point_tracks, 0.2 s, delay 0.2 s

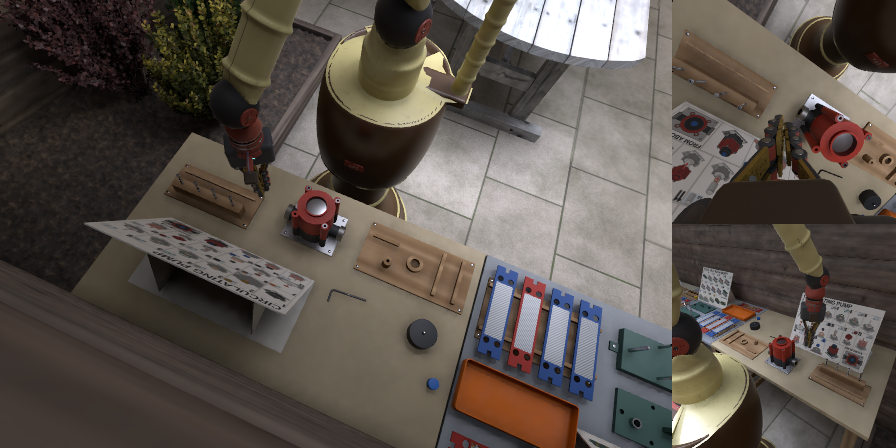R -173 -92 894, -1 40 92, 98 -17 9, 1. Base. Camera 1756, 8 -42 -91
0: (251.8, 155.2, 0.784)
1: (257.0, 184.7, 0.893)
2: (265.8, 183.3, 0.895)
base: (0.000, 0.000, 0.000)

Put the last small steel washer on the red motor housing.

0: (292.8, 173.7, 0.785)
1: (289.6, 202.2, 0.891)
2: (297.7, 199.8, 0.896)
